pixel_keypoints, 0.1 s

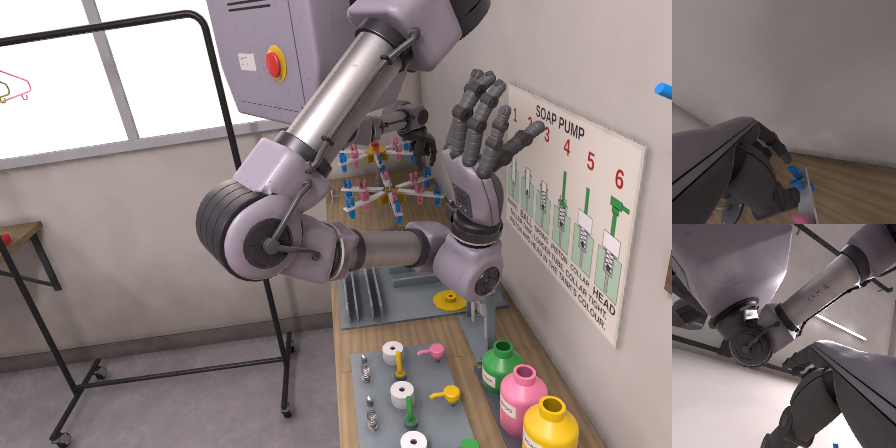R 205 -138 567, 54 -80 -25, -76 -34 -56, 96, tips 15 -12 123, 26 105 124, 5 106 125, -16 106 122, -40 102 103. L 286 -191 1543, 14 89 44, -68 41 -61, 18, tips 14 -24 124, 23 -70 125, 5 -44 64, -12 -42 57, -27 -39 52. Base. Camera 747, -14 -89 -44

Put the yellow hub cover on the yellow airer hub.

R611449500t500500500i500500500m500500500r500500500 L580349474577408474588401475t501507500i501494500m500500506r500502507l500501505 B500500500
